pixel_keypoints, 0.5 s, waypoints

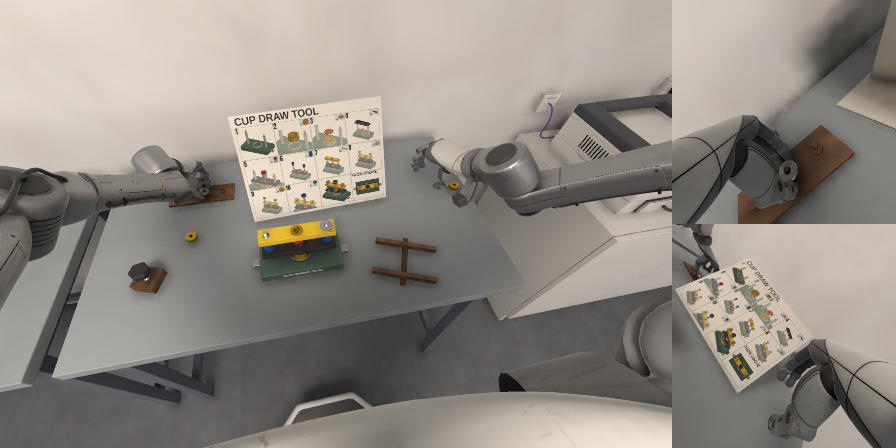R 231 -122 729, 0 26 97, -56 -80 22, 48, tips 13 18 134, 26 83 136, 7 83 135, -11 44 71. L -425 -106 926, 0 60 80, 7 80 -60, 27, tips 15 -29 135, 26 -74 136, 7 -71 136, -11 -44 71. Base. Camera 1554, 0 -60 -80

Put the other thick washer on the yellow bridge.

R607391501t500500500i500500500r500500500 L350401488364449496366440482t502478493i499512497m500513495r500500495 B500501500
